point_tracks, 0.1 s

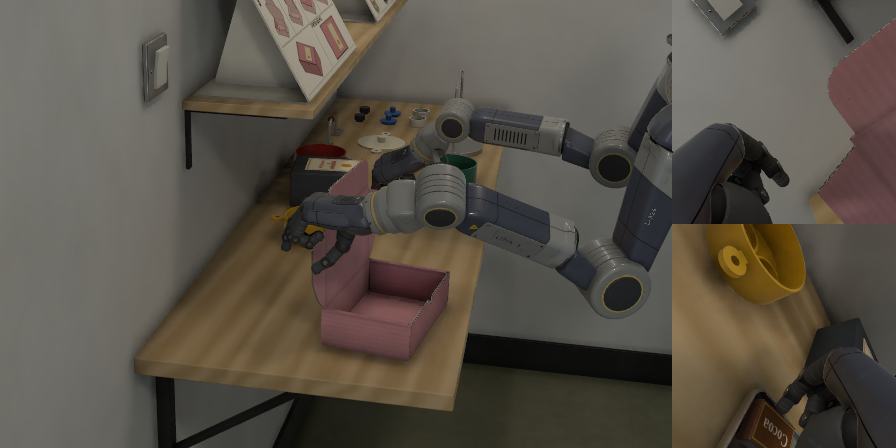R 110 -37 2231, 0 73 69, -100 -4 4, 21, tips 15 20 125, 16 69 125, 6 43 74, -10 41 66, -21 39 60. L -47 43 1606, -49 73 48, 80 59 -10, 23, tips 15 -20 124, 15 -73 126, 7 -43 74, -10 -40 66, -21 -39 59. Base. Camera 799, 2 -93 -36
0: (392.4, 158.0, 2.149)
1: (400.8, 204.6, 2.230)
2: (379.9, 203.8, 2.232)
3: (0.015, 0.020, 0.125)
4: (0.016, 0.069, 0.125)
5: (0.006, 0.043, 0.074)
6: (-0.010, 0.041, 0.066)
7: (-0.021, 0.039, 0.060)
10: (343.3, 190.7, 1.549)
11: (314.3, 262.2, 1.604)
12: (290.4, 244.2, 1.608)
13: (0.015, -0.020, 0.124)
14: (0.015, -0.073, 0.126)
15: (0.007, -0.043, 0.074)
16: (-0.010, -0.040, 0.066)
17: (-0.021, -0.039, 0.059)
base: (0.000, 0.000, 0.000)

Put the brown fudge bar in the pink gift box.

0: (392.5, 160.3, 2.150)
1: (401.3, 206.8, 2.231)
2: (379.7, 206.0, 2.233)
3: (0.014, 0.019, 0.124)
4: (0.015, 0.073, 0.125)
5: (0.006, 0.043, 0.075)
7: (-0.021, 0.039, 0.059)
10: (343.0, 190.9, 1.549)
11: (314.2, 262.4, 1.604)
12: (290.2, 244.4, 1.609)
16: (-0.010, -0.040, 0.067)
